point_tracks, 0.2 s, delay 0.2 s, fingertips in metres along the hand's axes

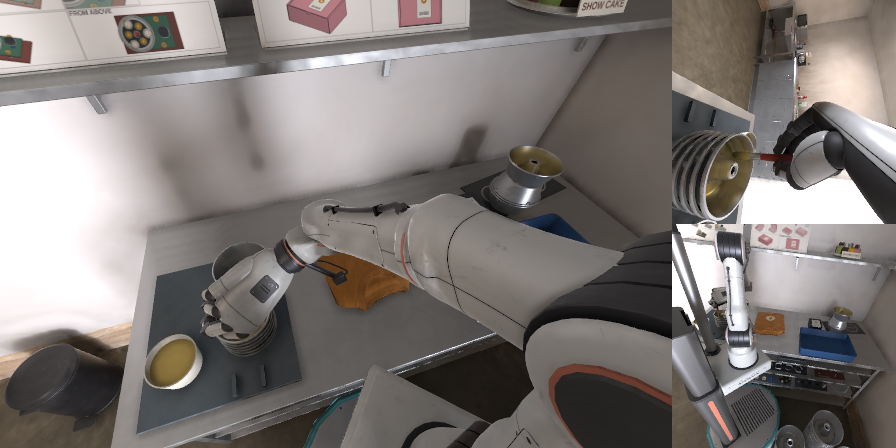R -234 180 563, -73 29 62, -34 64 -69, 7, tips 20 51 176, 33 80 177, 9 79 179, -14 61 79, -31 59 72. Base. Head 26 50. Camera 1645, 0 -64 -77
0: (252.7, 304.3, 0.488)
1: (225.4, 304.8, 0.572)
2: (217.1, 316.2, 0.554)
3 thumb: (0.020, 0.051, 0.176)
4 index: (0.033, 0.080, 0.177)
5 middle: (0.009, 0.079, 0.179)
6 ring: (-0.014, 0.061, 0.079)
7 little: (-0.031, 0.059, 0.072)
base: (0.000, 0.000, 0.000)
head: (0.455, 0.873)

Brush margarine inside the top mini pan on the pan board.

0: (249.9, 294.5, 0.513)
1: (223.0, 297.5, 0.595)
2: (217.1, 305.5, 0.581)
3 thumb: (0.024, 0.074, 0.168)
4 index: (0.030, 0.064, 0.171)
5 middle: (0.008, 0.070, 0.175)
6 ring: (-0.015, 0.061, 0.079)
7 little: (-0.030, 0.059, 0.073)
